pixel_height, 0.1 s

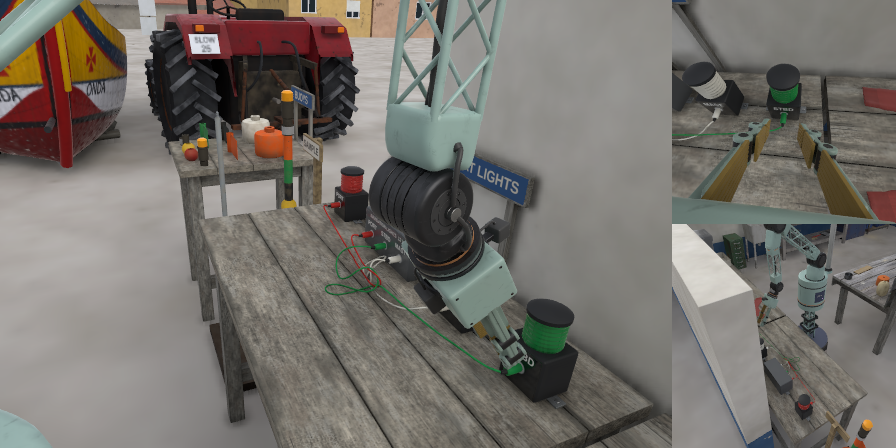R 263 458 585, 49 81 32, 38 14 -92, 56. Camera 599, 1 42 91, 100 -3 0

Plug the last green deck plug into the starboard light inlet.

R482331164500500500515
